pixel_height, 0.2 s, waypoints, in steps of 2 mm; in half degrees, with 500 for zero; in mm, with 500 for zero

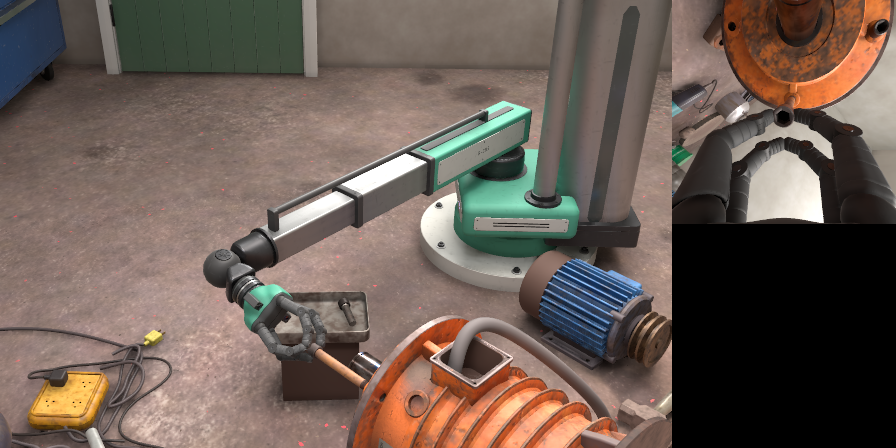R -55 888 1076, 68 19 -71, 62 -66 42, 16, tips 18 -16 146, 18 16 145, -18 5 143, -18 -5 143. Camera 1184, 0 51 86, 100 1 0

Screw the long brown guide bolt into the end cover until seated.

R305351144540512463485t501523488i500467483m500476485r500524485
